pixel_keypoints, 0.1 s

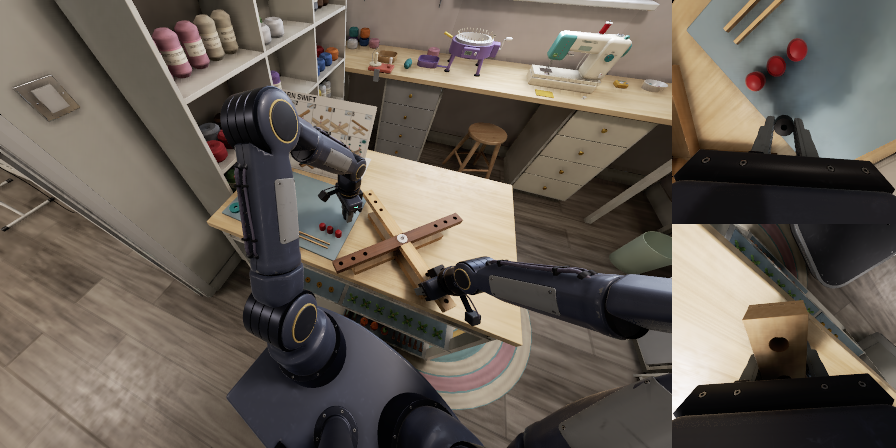R 267 190 664, -11 38 92, -92 32 -24, 44. L 40 -30 799, 0 59 81, -39 -75 54, 26. Base. Head 37 54. Camera 673, 0 -59 -81

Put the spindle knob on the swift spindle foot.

R611586500596589498581600502 L518447463513481458517487476 B500500500
